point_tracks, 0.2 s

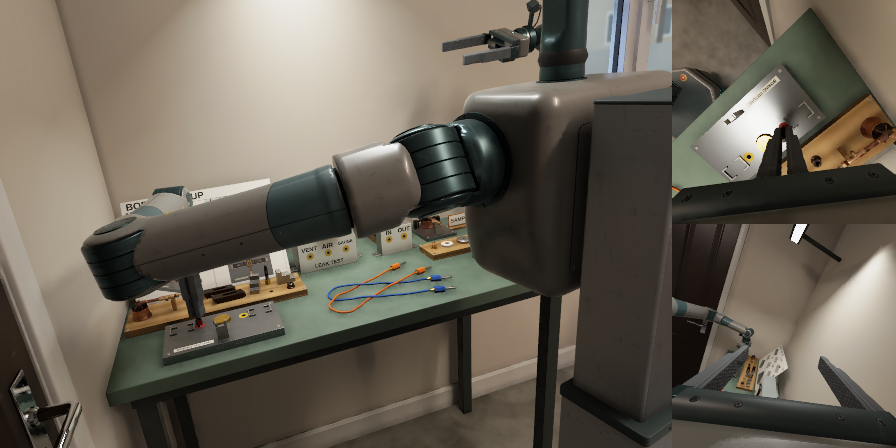R 315 -447 1167, -98 21 -8, -18 -55 81, 128. L -322 200 1033, 10 94 32, -96 1 28, 8. Base. Camera 546, -10 -94 -32
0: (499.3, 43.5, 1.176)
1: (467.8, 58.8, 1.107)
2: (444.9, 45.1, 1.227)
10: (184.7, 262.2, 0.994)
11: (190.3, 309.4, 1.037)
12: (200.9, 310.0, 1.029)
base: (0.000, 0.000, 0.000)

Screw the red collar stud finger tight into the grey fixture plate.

0: (499.4, 43.6, 1.177)
1: (467.9, 58.9, 1.107)
2: (445.0, 45.2, 1.227)
10: (184.9, 262.3, 0.994)
11: (194.0, 308.4, 1.040)
12: (197.9, 311.1, 1.026)
